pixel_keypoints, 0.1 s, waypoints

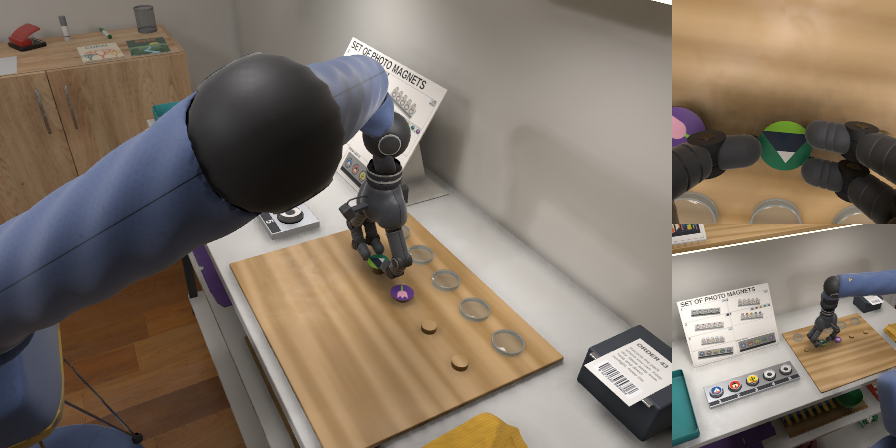R 81 72 1011, 0 81 58, -47 -51 72, 30, tips 0 -28 159, 15 24 160, -15 24 160. Base. Camera 672, 0 -82 -57

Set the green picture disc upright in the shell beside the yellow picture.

R537454498540541504530526493t500503499i500498499m500498499 B500501500
